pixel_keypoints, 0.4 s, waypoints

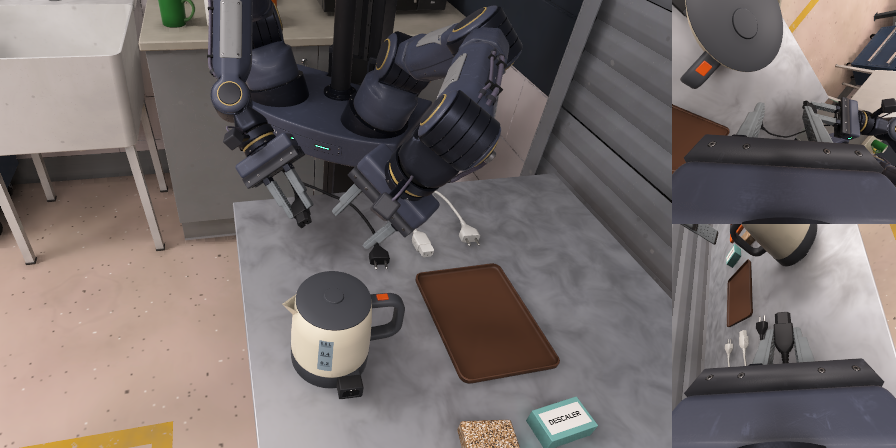R -66 -31 880, 53 85 1, -82 51 24, 26. L 30 0 715, -48 46 75, -67 -74 3, 55. Camera 648, 5 -75 -66

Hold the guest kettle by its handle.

R453392527477483535467487519 L579454459531510484558573434
